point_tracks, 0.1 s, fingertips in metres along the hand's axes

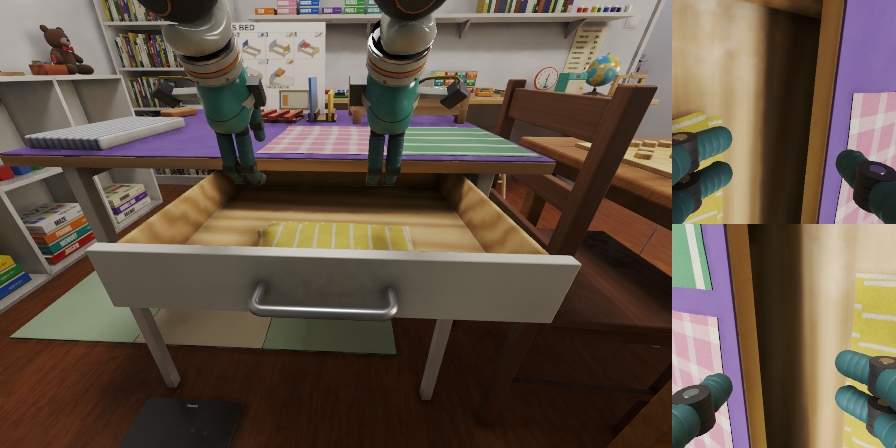R 65 -105 422, 3 38 92, -3 92 -38, 61, tips 0 -40 146, 12 38 147, -12 39 146. L -125 -109 431, 2 39 92, 3 -92 39, 61, tips 0 40 145, 12 -39 147, -12 -39 147. Base. Head 3 29. Camera 916, 0 -88 -48
0: (389.8, 88.0, 0.312)
1: (377.2, 132.5, 0.438)
2: (378.5, 176.7, 0.407)
3 thumb: (0.000, -0.040, 0.146)
4 index: (0.012, 0.038, 0.147)
5 middle: (-0.012, 0.039, 0.146)
10: (225.1, 88.2, 0.321)
11: (258.1, 132.0, 0.447)
12: (250.8, 175.2, 0.416)
13 thumb: (0.000, 0.040, 0.145)
14 index: (0.012, -0.039, 0.147)
15 middle: (-0.012, -0.039, 0.147)
base: (0.000, 0.000, 0.000)
head: (0.050, 0.500)

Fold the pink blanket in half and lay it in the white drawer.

0: (387.2, 101.8, 0.325)
1: (375.9, 134.3, 0.451)
2: (376.5, 179.8, 0.427)
4 index: (0.012, 0.039, 0.147)
5 middle: (-0.012, 0.039, 0.147)
10: (229.0, 100.9, 0.334)
11: (260.4, 133.2, 0.461)
12: (255.0, 177.6, 0.436)
head: (0.050, 0.498)
